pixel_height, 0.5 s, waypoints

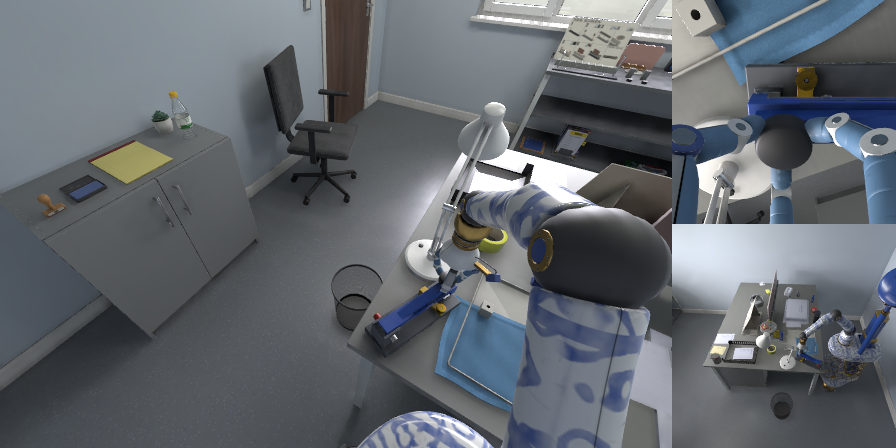R 297 643 421, 2 100 -2, -100 2 -3, 35, tips 0 -25 144, 20 15 144, -25 12 145. Base. Head 31 46. Camera 764, 0 72 70, 100 0 0

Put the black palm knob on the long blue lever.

R447278121500500500503t500497500i501501501m498501500 B500500500
